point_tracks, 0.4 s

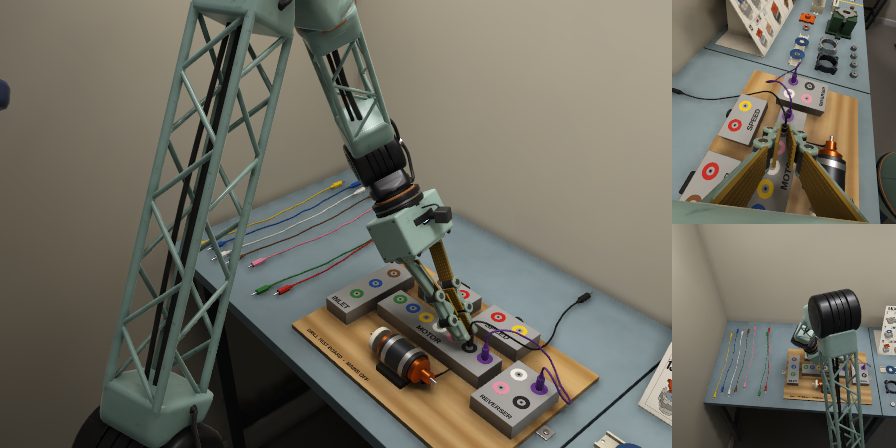R 221 181 1196, 46 88 12, -66 43 -61, 11. Camera 897, -4 -84 -55
0: (429.8, 265.8, 1.181)
1: (464.4, 320.2, 1.206)
2: (454.8, 329.4, 1.187)

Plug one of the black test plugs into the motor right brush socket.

0: (430.3, 268.9, 1.184)
1: (462.6, 324.7, 1.206)
2: (456.4, 330.7, 1.194)
